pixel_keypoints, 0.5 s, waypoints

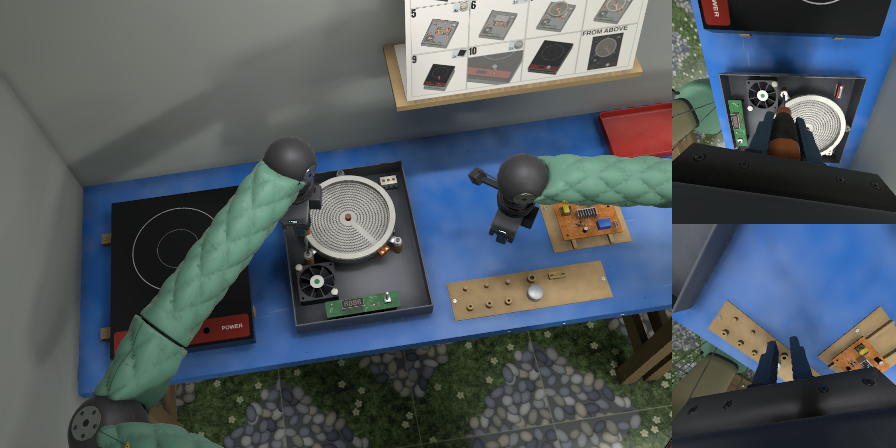R 335 18 1437, 5 46 89, 44 -81 39, 17. L -67 -5 1376, 4 46 89, 6 -89 46, 29. Base. Camera 1415, -5 -46 -89

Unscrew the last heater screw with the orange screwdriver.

R676468500 L459450502464490497465503507 B500500500
